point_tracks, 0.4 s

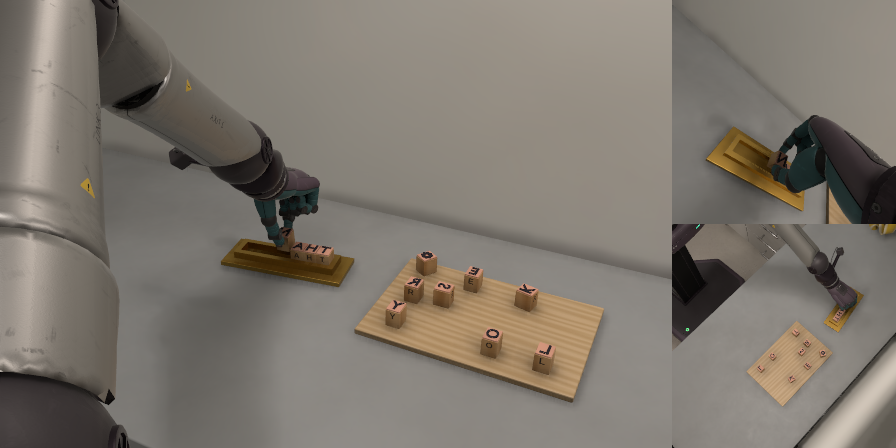R -77 10 1042, 7 79 60, 34 -59 73, 10, tips 15 29 124, 16 63 125, 7 45 62, -10 43 56, -22 42 51. Base. Camera 589, -2 -87 -50
0: (273.1, 160.8, 0.969)
1: (278.9, 235.9, 1.031)
2: (286.8, 223.9, 1.053)
3: (0.015, 0.029, 0.124)
4: (0.016, 0.063, 0.125)
5: (0.007, 0.045, 0.062)
6: (-0.010, 0.043, 0.056)
7: (-0.022, 0.042, 0.051)
base: (0.000, 0.000, 0.000)

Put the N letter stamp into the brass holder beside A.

0: (273.6, 168.8, 0.980)
1: (280.9, 242.9, 1.040)
2: (286.2, 235.2, 1.055)
3: (0.016, 0.037, 0.122)
4: (0.017, 0.055, 0.123)
6: (-0.010, 0.044, 0.055)
7: (-0.021, 0.042, 0.051)
